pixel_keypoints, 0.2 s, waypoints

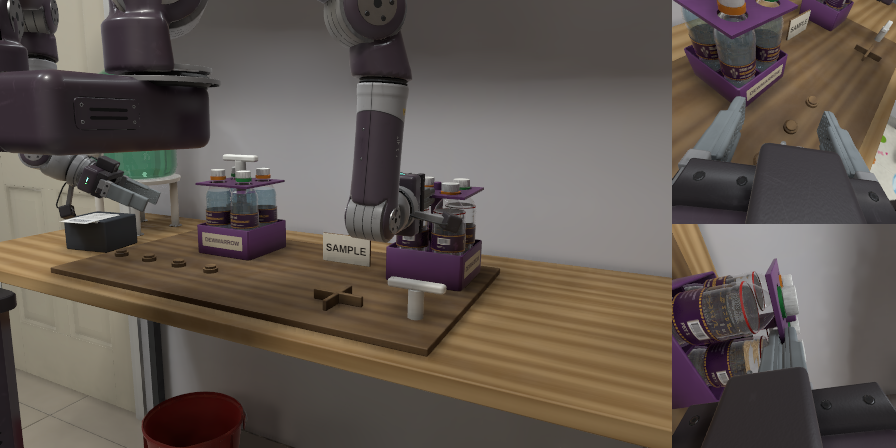R 156 -50 942, 47 -18 86, 0 -98 -21, 4. L -387 -50 1100, 90 41 13, 6 19 -98, 80. Base. Camera 315, 0 -98 -20

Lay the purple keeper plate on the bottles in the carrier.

R562477501587468501587453502 L255426500304468500318457500 B500500500
